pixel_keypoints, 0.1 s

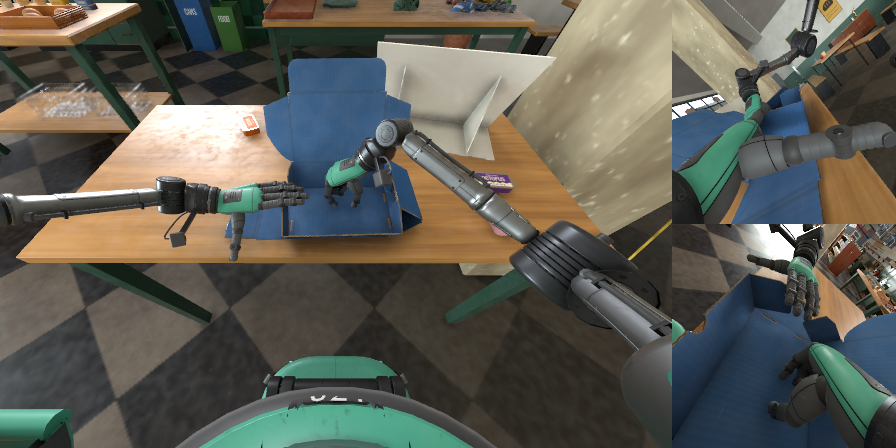R 17 -56 589, 5 58 81, -99 -8 12, 23, tips 15 17 125, 17 66 124, 6 44 74, -10 40 66, -22 39 60. L -147 -8 559, 52 39 76, -84 36 40, 96, tips 118 5 49, 21 -146 93, 5 -156 99, -22 -142 100, -40 -121 88. Base. Head 0 46. Camera 1263, 0 -58 -81

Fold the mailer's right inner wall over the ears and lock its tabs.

R504419521516472515496470518t500500499i498519502m500500501r500500499l500500499 L403457534426502528459477530t499502499i500500501l500500500 B500500500
